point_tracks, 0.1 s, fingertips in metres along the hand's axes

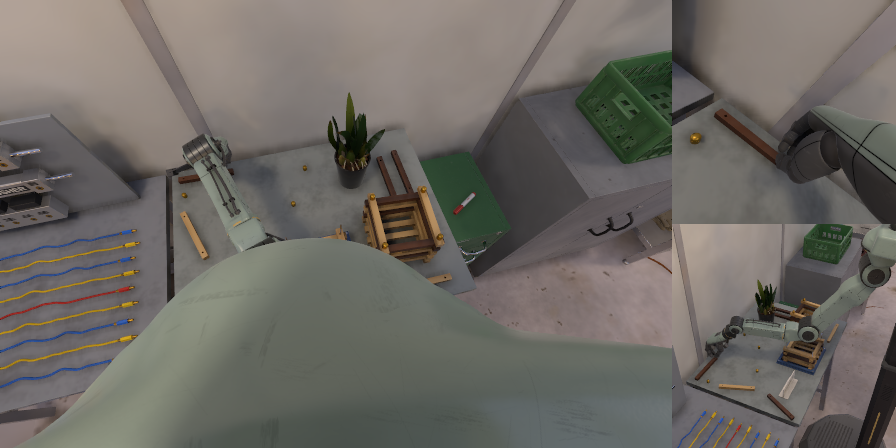R -369 -170 994, 0 44 90, -28 -86 42, 6, tips 24 60 143, 27 85 149, 5 85 150, -14 49 80. Base. Camera 878, 0 -44 -90
0: (205.5, 145.0, 0.886)
1: (220.0, 173.1, 0.988)
2: (219.1, 166.8, 0.999)
3 thumb: (0.024, 0.060, 0.143)
4 index: (0.027, 0.085, 0.149)
5 middle: (0.005, 0.085, 0.150)
6 ring: (-0.014, 0.049, 0.080)
base: (0.000, 0.000, 0.000)

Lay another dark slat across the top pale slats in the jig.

0: (203.7, 145.0, 0.886)
1: (218.5, 173.6, 0.987)
2: (217.5, 166.4, 1.000)
3 thumb: (0.022, 0.046, 0.146)
4 index: (0.029, 0.083, 0.149)
5 middle: (0.007, 0.083, 0.150)
